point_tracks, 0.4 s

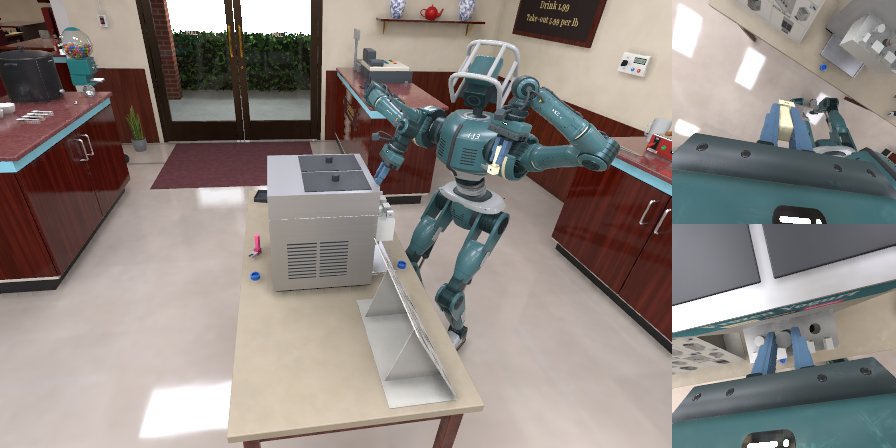R 152 -162 1404, -46 79 41, -14 -52 84, 21. L 486 -197 1165, -19 87 45, -43 -49 76, 13. Base. Camera 944, 3 -85 -52
0: (393.8, 149.8, 1.355)
1: (378.1, 180.8, 1.387)
2: (375.5, 176.1, 1.421)
10: (511.6, 118.4, 1.110)
11: (491.8, 156.0, 1.178)
12: (500.1, 159.9, 1.152)
base: (0.000, 0.000, 0.000)

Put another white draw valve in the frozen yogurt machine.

0: (393.3, 152.2, 1.361)
1: (377.2, 182.0, 1.400)
2: (375.9, 179.6, 1.418)
10: (511.6, 118.4, 1.110)
11: (493.4, 156.7, 1.173)
12: (498.4, 159.1, 1.157)
